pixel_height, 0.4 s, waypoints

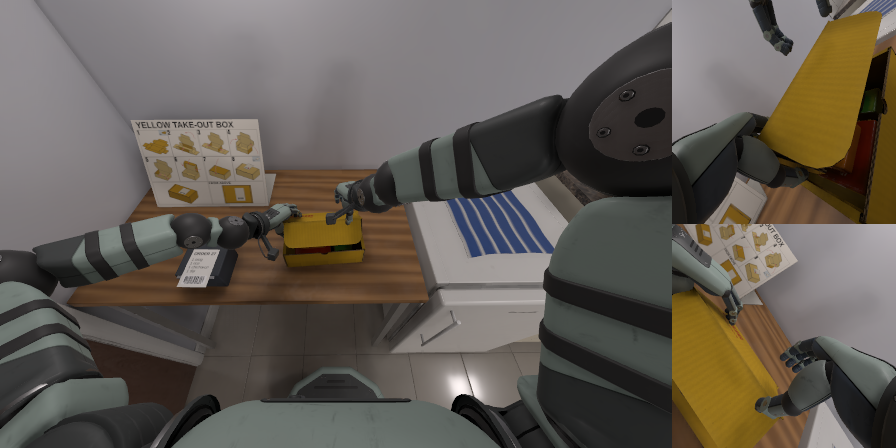R 20 437 391, -7 99 10, -30 -12 95, 58, tips 12 4 104, 17 75 105, 3 75 105, -10 75 102. L -130 516 400, 19 94 28, -47 33 -82, 53, tips 12 -12 105, 18 -80 105, 4 -74 105, -10 -72 102. Base. Head 0 52. Camera 635, 0 78 62, 100 0 0

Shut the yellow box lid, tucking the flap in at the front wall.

R331218188487533493504t500498500i500502500m500502500r500502500 L290226117499500501485t501498500i500505501m500502500r500500500 B500500500 E500499
